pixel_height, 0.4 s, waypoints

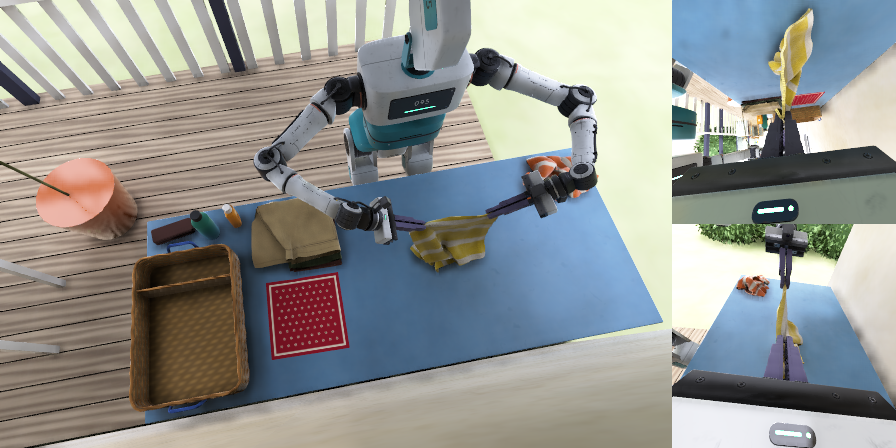R 228 1067 419, 85 52 9, 11 -1 -99, 4. L 450 1067 458, -83 52 -20, 23 0 -97, 4. Base. Camera 1296, -3 93 37, 100 3 0

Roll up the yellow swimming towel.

R425227285500500500496 L501214285500499500496 B500500500
